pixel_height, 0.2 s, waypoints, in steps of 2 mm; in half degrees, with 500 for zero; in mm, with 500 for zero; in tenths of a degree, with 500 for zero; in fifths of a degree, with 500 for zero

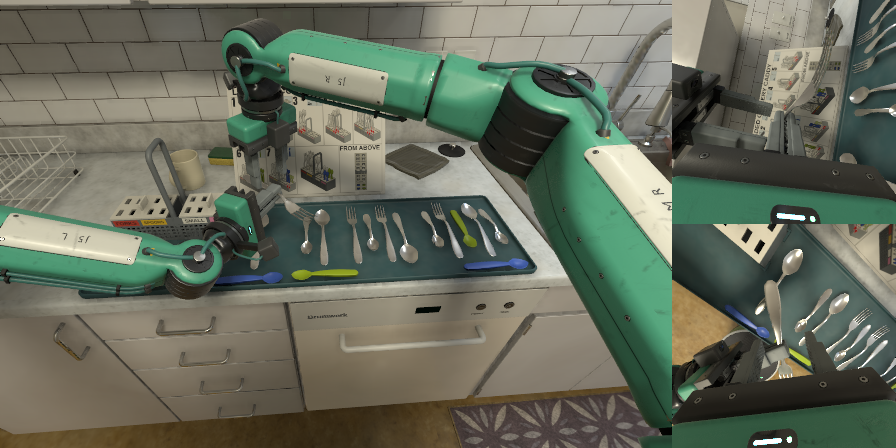R -125 316 500, -6 100 6, 62 -1 79, 53. L -116 345 481, 42 0 91, 3 100 -1, 2. Base. Head -3 41. Camera 1446, 0 66 75, 100 0 0

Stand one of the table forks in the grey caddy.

R280173563499475499493 L261196552494493483498 B500500500
